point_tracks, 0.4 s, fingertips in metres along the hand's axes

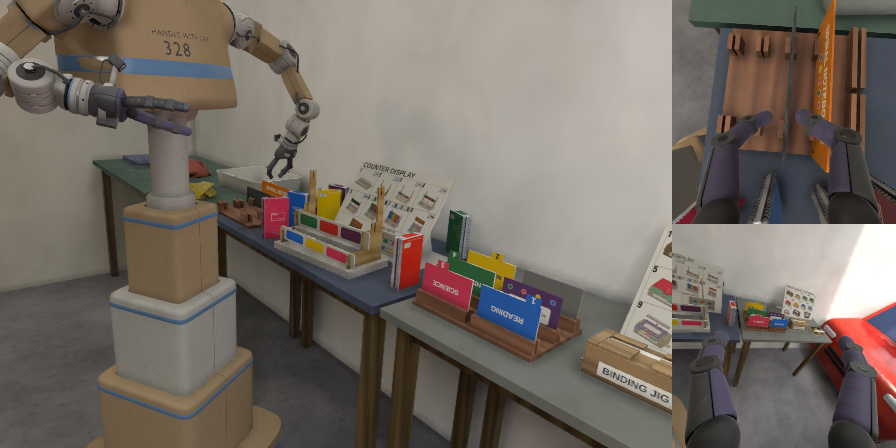R -271 -184 845, 95 18 25, 27 -8 -96, 126, tips 0 -74 146, 0 74 147. L -234 -191 1871, -40 69 60, 72 -17 68, 26, tips 0 22 146, 0 -21 146. Base. Camera 506, 5 -96 -28
0: (108.7, 102.4, 0.815)
1: (183.0, 129.7, 0.915)
2: (179.6, 105.8, 0.775)
3 thumb: (0.000, -0.074, 0.146)
4 index: (0.000, 0.074, 0.147)
10: (285.7, 150.1, 1.798)
11: (279.9, 173.5, 1.886)
12: (270.5, 174.7, 1.855)
13 thumb: (0.000, 0.022, 0.146)
14 index: (0.000, -0.021, 0.146)
base: (0.000, 0.000, 0.000)

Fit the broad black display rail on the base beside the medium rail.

0: (108.7, 102.5, 0.815)
1: (183.0, 129.8, 0.915)
2: (179.6, 105.8, 0.775)
10: (284.2, 152.9, 1.812)
11: (279.6, 174.9, 1.905)
12: (269.5, 175.8, 1.877)
